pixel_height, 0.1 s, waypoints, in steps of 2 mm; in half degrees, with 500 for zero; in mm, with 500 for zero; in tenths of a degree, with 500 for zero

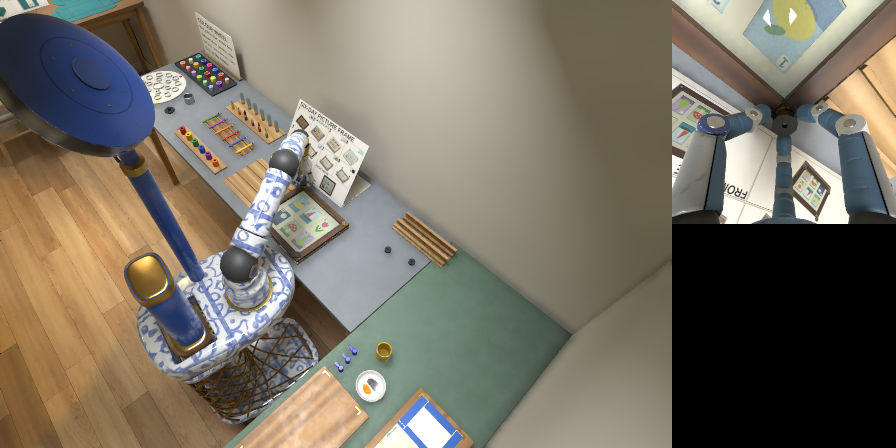R -141 1311 1182, -1 100 0, -81 0 58, 33, tips 0 -25 147, 21 12 147, -21 12 146. Base. Camera 2186, 0 81 59, 100 0 0

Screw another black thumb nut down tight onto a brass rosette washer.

R302182437501422501495t500505499i496498499m504498500 B499500500
